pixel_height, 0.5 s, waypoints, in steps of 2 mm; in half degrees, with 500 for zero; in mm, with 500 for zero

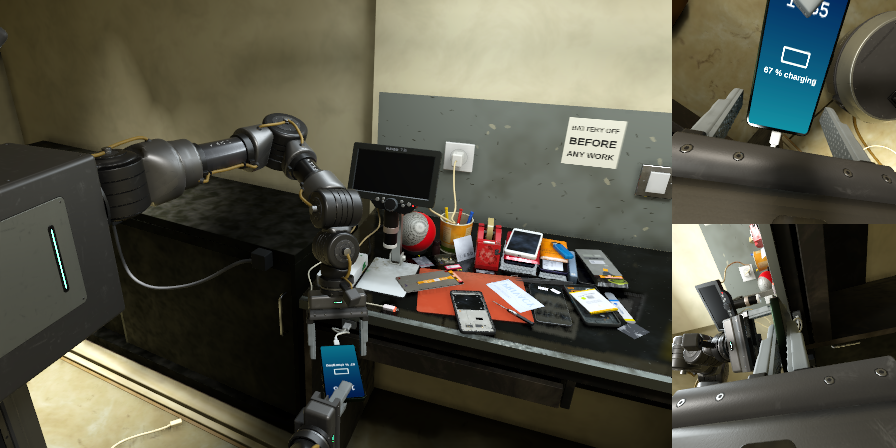R 17 670 720, 41 1 91, -1 100 0, 8. L 5 660 825, 2 96 -28, -99 -1 -12, 90. Camera 1400, 0 42 91, 100 0 0

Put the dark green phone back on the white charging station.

R344390365500500500492 L337349370500500500475
